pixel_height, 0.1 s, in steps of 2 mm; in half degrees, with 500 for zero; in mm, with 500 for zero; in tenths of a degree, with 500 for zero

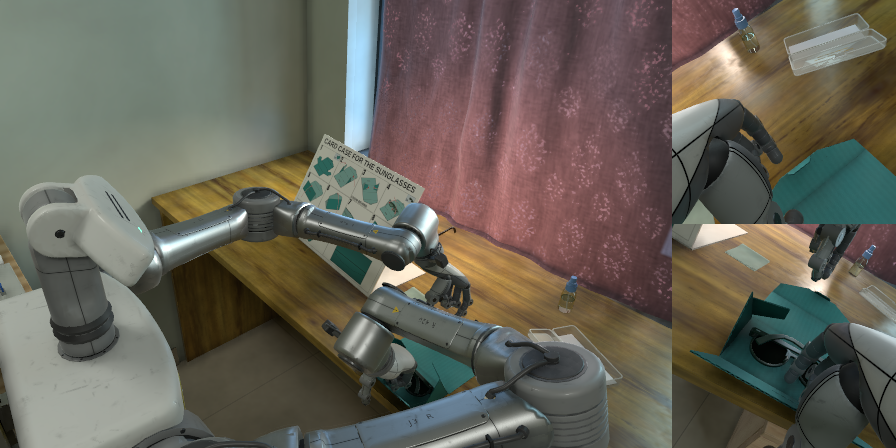R 103 798 720, -13 99 8, 78 5 62, 44, tips 12 9 133, 16 94 134, 7 47 80, -11 44 72. L 250 746 864, -10 95 -31, -87 -23 -43, 32, tips 14 -17 125, 16 -84 126, 7 -47 80, -11 -44 72. Base. Camera 1565, 1 51 86, 100 -2 0

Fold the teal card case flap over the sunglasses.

R379390381500500500501t500499500i500500500m499500500r500500500 L445319403504500512490t501493499i501506498m500500500r500500500 B500500500
